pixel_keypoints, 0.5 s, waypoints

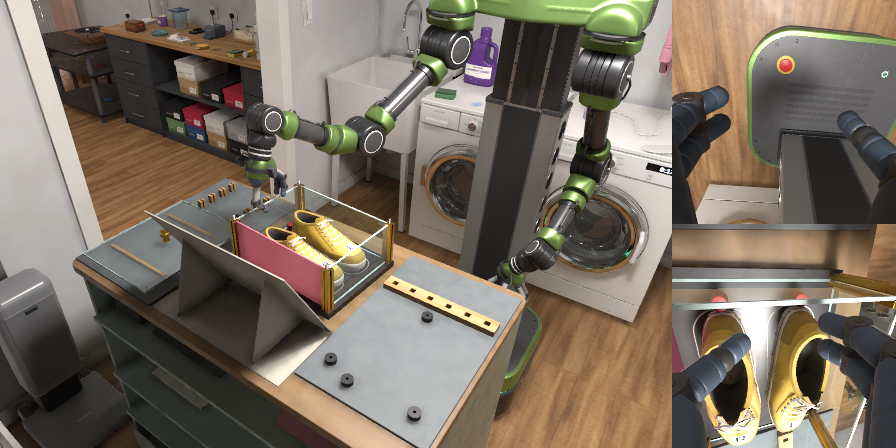R -176 -68 1417, 17 65 74, 50 -70 50, 51, tips 0 -35 145, 12 34 147, -12 34 147. L 565 256 1719, 0 83 55, -81 -32 49, 83, tips 0 51 145, 12 -49 147, -12 -50 146. Base. Camera 1748, 0 -83 -55

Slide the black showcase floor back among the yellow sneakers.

R424413500429473502442450499t500500500i500500500m500500500 L673571500651603501684623499t500500500i500500500m500500500 B501497500
